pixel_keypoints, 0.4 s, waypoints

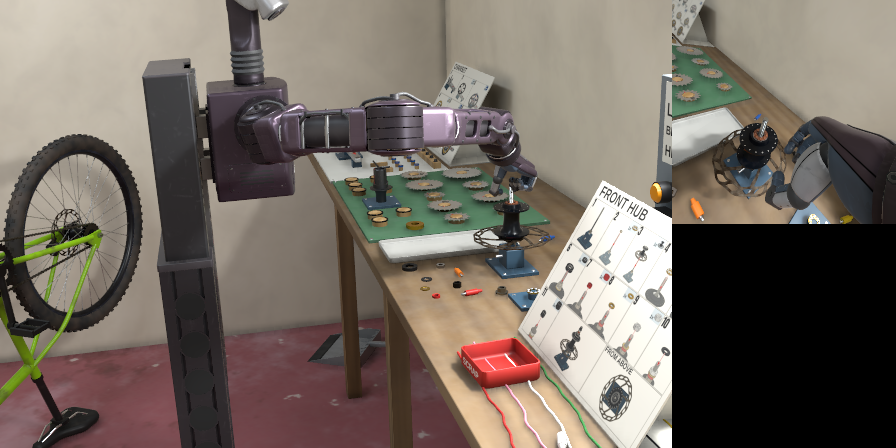R 339 -59 1720, -11 82 56, 86 -21 47, 15, tips 14 20 90, 14 58 91, 6 37 62, -8 34 55, -18 33 50. Base. Camera 673, -6 -95 -30

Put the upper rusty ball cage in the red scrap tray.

R687358533665437533679432534t500500500i499501500m500499499r500500501l501500499 B500500500
